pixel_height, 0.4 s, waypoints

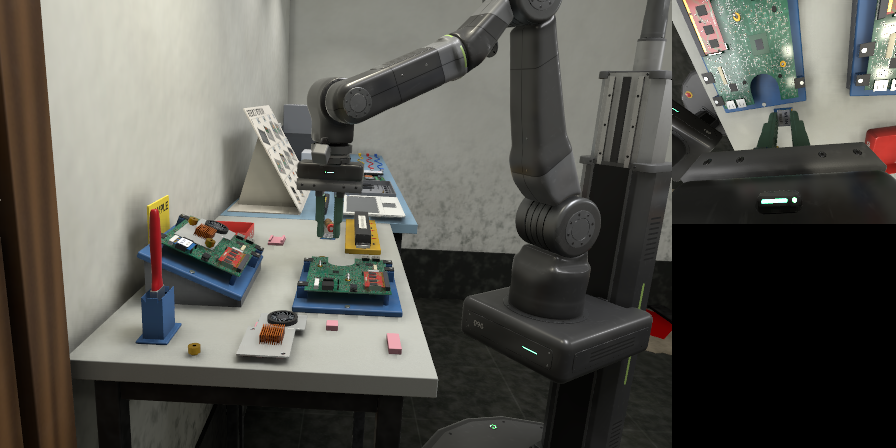R -3 234 913, 0 100 0, -99 0 10, 17. Camera 309, 1 24 97, 100 -4 0

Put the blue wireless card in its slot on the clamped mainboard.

R328245076499494500496
